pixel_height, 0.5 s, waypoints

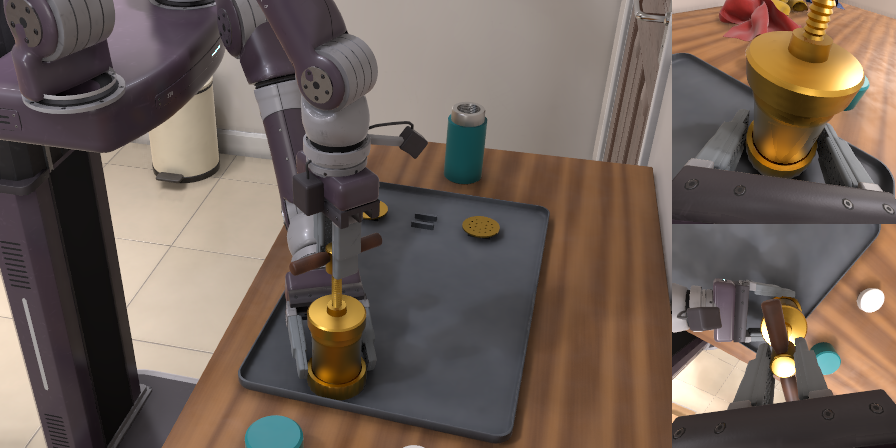R 1 558 786, 0 100 0, 52 0 -85, 25. L 0 717 789, 17 40 -90, -98 0 -18, 73. Base. Camera 749, 0 55 84, 100 0 0

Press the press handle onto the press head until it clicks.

R335251199500500500521 L334355035500500500516 B500500501
